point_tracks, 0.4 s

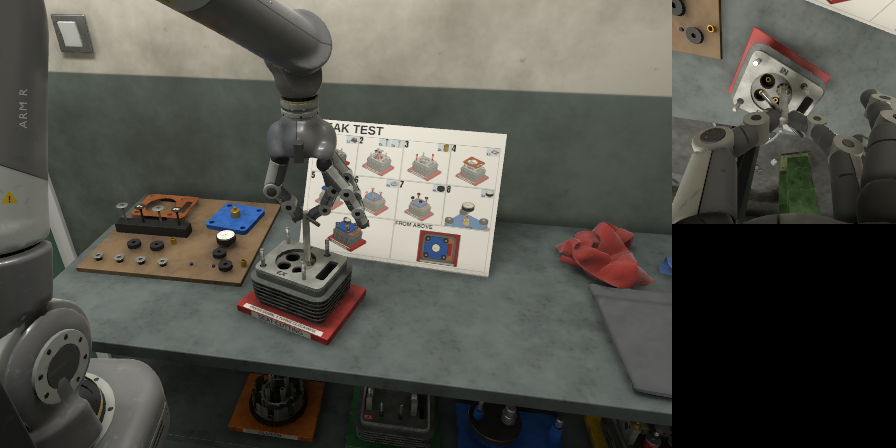R -54 -24 847, 1 85 52, 100 0 -2, 5, tips 0 -16 174, 30 95 177, 0 13 175, -30 100 174. Base. Camera 622, 0 -86 -52
0: (301.2, 146.2, 0.785)
1: (297.6, 209.7, 0.848)
2: (311.7, 209.7, 0.847)
3: (0.000, -0.016, 0.174)
4: (0.030, 0.095, 0.177)
5: (0.000, 0.013, 0.175)
6: (-0.030, 0.100, 0.174)
base: (0.000, 0.000, 0.000)

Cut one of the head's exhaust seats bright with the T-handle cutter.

0: (300.8, 153.2, 0.793)
1: (300.4, 213.6, 0.862)
2: (307.2, 217.8, 0.849)
3: (0.000, 0.019, 0.154)
4: (0.030, 0.094, 0.177)
5: (0.000, -0.036, 0.142)
6: (-0.030, 0.100, 0.175)
